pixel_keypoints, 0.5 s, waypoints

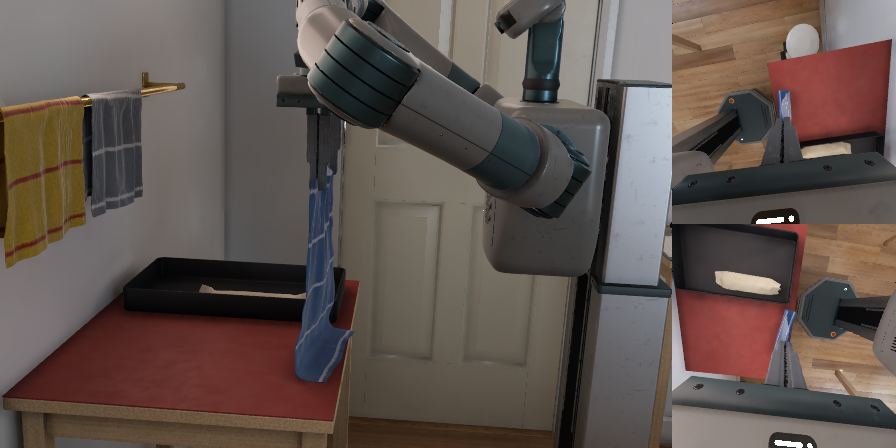R -11 -102 1354, -2 97 23, 99 5 -10, 2. L -29 -67 1203, -3 97 22, -99 -5 10, 2. Base. Camera 539, 3 -97 -23

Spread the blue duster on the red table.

R458361514453459514462459514 L442376516435485516446486516 B500500500
